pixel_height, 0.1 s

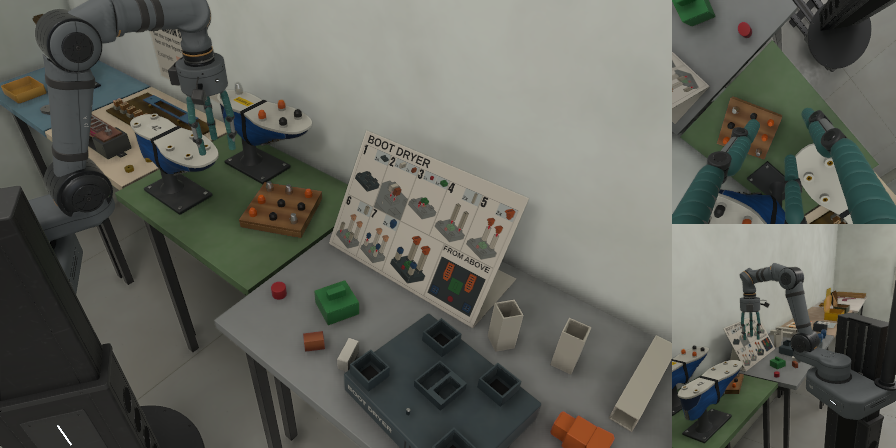R -305 663 1092, -1 100 -1, -68 -1 -74, 62. Base. Camera 992, -3 65 76, 100 4 0

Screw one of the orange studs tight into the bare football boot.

R223153282501481499472 B500500500
